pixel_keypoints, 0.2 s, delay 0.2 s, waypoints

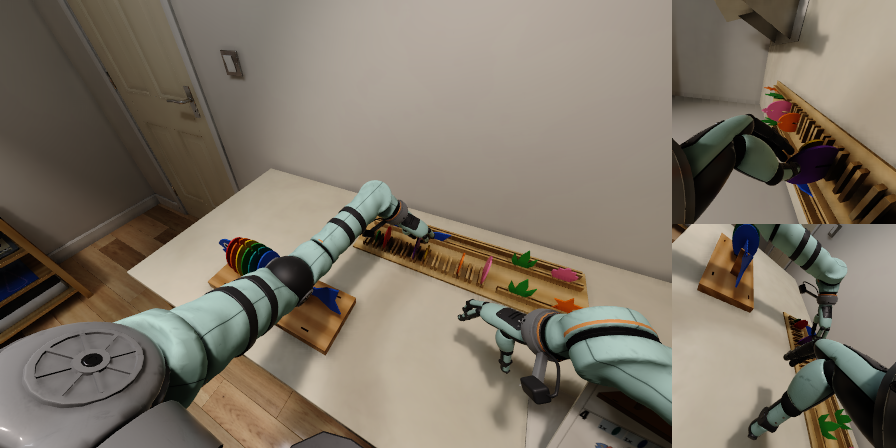R 263 207 467, 6 74 67, -35 -62 70, 81, tips 13 -11 103, 18 88 105, 3 89 106. L 230 39 726, 35 35 87, -84 -28 46, 11, tips 13 -27 104, 17 -51 106, 3 -51 106. Base. Head 30 37. Camera 1394, -5 -74 -67

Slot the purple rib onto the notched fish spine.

R670616502667712500625634501t500500499i500501500m500499500 L577497500577518497584521503t500496500i500506499m501506499 B500500500
